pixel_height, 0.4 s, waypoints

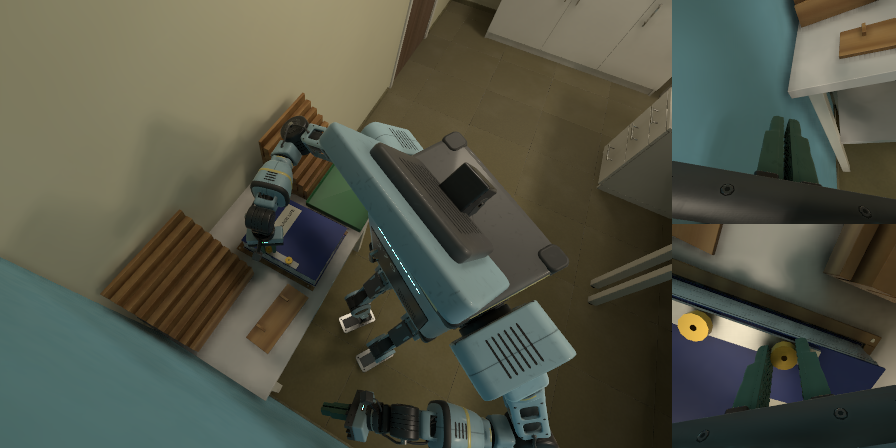R -168 1044 468, 0 100 0, -100 0 -9, 24. L 36 1008 -10, -89 44 12, 38 57 72, 4. Base. Camera 1126, 5 87 48, 100 -6 0

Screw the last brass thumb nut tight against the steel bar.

R268248082500602500492 L326408119500500500503 B500500500
